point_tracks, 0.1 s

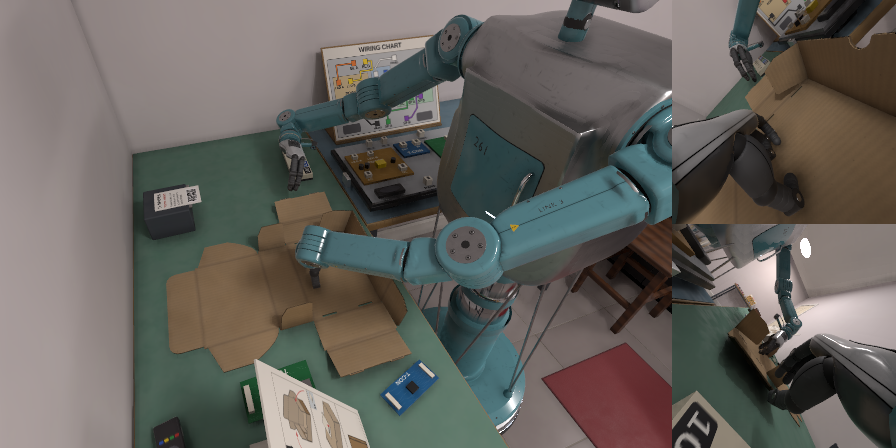R -123 -108 1125, -13 99 1, 29 5 -96, 20, tips 15 29 124, 21 64 125, 4 64 125. L -58 118 952, -2 74 67, 30 64 -70, 30, tips 14 -16 107, 16 -79 107, 6 -44 74. Base. Camera 728, 1 -74 -67
0: (297.3, 143.1, 1.124)
1: (290.4, 185.2, 1.144)
2: (293.0, 184.6, 1.106)
3: (0.015, 0.029, 0.124)
4: (0.021, 0.064, 0.125)
5: (0.004, 0.064, 0.125)
10: (310.0, 236.1, 0.871)
11: (313.8, 279.7, 0.934)
12: (308.4, 264.4, 0.969)
13: (0.014, -0.016, 0.107)
14: (0.016, -0.079, 0.107)
15: (0.006, -0.044, 0.074)
base: (0.000, 0.000, 0.000)

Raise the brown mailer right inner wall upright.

0: (297.9, 148.1, 1.120)
1: (291.3, 190.4, 1.139)
2: (293.8, 189.8, 1.101)
3: (0.015, 0.029, 0.125)
4: (0.021, 0.065, 0.125)
5: (0.004, 0.064, 0.124)
10: (311.5, 241.1, 0.878)
11: (315.8, 284.3, 0.940)
12: (310.0, 267.9, 0.978)
13: (0.014, -0.013, 0.110)
14: (0.016, -0.080, 0.108)
15: (0.006, -0.044, 0.075)
